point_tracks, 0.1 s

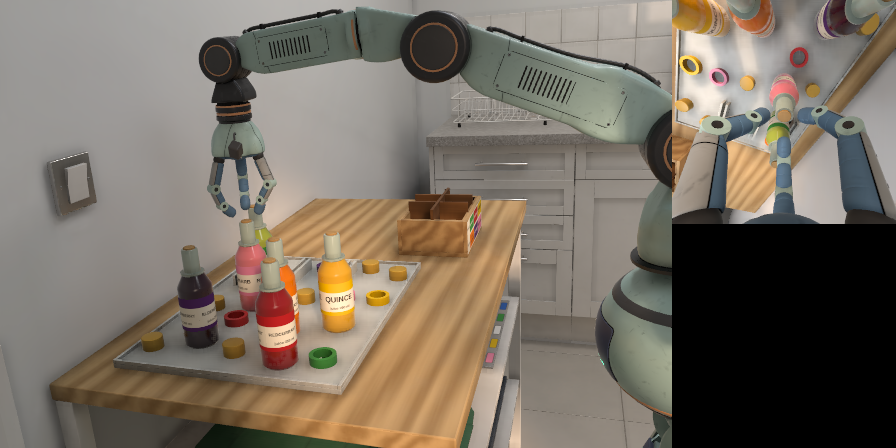R -160 -32 1157, 7 96 29, -92 -5 40, 37, tips 0 -27 147, 23 13 146, -23 13 146. Base. Camera 478, -8 -96 -28
0: (235.8, 137.0, 1.122)
1: (257.9, 205.5, 1.145)
2: (229.8, 204.2, 1.168)
3: (0.000, -0.027, 0.147)
4: (0.023, 0.013, 0.146)
5: (-0.023, 0.013, 0.146)
base: (0.000, 0.000, 0.000)

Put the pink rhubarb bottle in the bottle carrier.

0: (236.5, 143.9, 1.127)
1: (258.4, 212.0, 1.150)
2: (230.5, 210.6, 1.172)
4: (0.022, 0.013, 0.146)
